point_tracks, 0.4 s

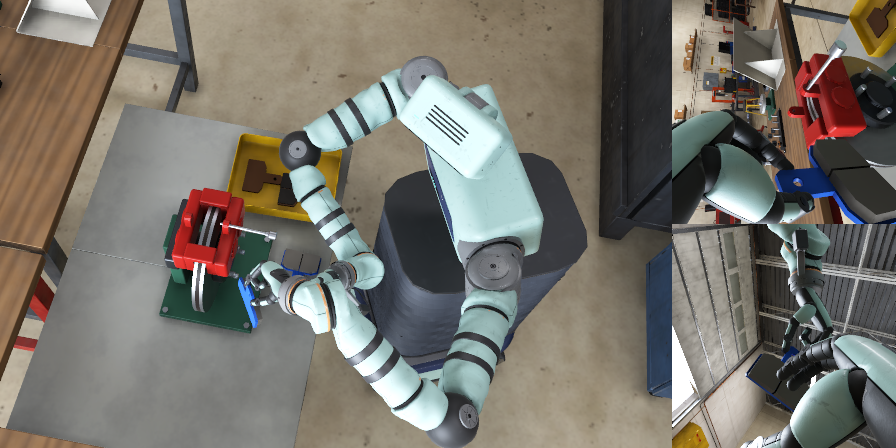R -82 159 1466, -85 50 -19, 1 -35 -94, 57, tips 13 4 105, 18 74 105, 4 74 105. L -149 122 1320, -63 45 64, 35 89 -29, 11, tips 13 -23 105, 12 -56 105, 5 -38 53. Base. Camera 1628, 7 -43 -90
0: (344.7, 272.5, 1.489)
1: (294.2, 308.1, 1.502)
2: (292.4, 298.5, 1.430)
3: (0.013, 0.004, 0.105)
4: (0.018, 0.074, 0.105)
5: (0.004, 0.074, 0.105)
10: (291.1, 263.5, 1.244)
11: (254.0, 299.5, 1.315)
12: (248.6, 283.6, 1.324)
13: (0.013, -0.023, 0.105)
14: (0.012, -0.056, 0.105)
15: (0.005, -0.038, 0.053)
base: (0.000, 0.000, 0.000)

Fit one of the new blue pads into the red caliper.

0: (346.0, 262.8, 1.482)
1: (301.0, 291.0, 1.542)
2: (289.8, 292.4, 1.466)
4: (0.018, 0.075, 0.105)
5: (0.004, 0.075, 0.105)
10: (266.1, 237.8, 1.233)
11: (228.0, 259.4, 1.318)
12: (227.1, 248.4, 1.323)
13: (0.014, -0.043, 0.098)
14: (0.016, -0.037, 0.098)
